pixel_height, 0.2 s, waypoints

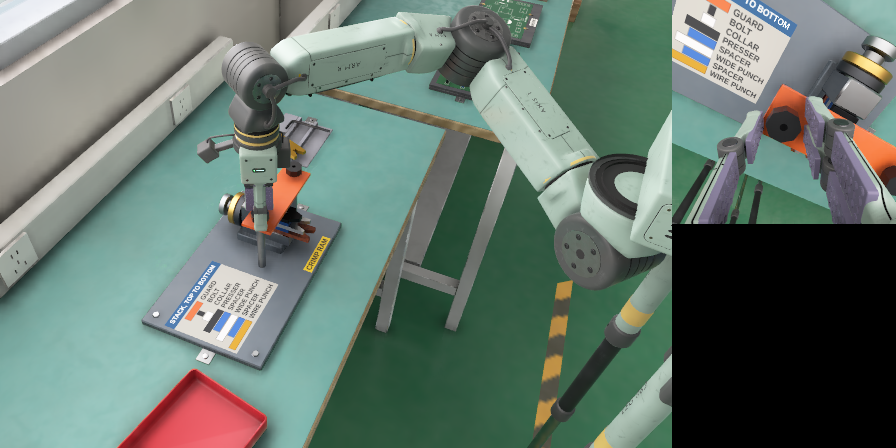R -81 659 673, 0 100 0, -13 0 99, 36. Base. Camera 806, 4 71 70, 100 -6 0

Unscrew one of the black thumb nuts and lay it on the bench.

R259210147500560500500
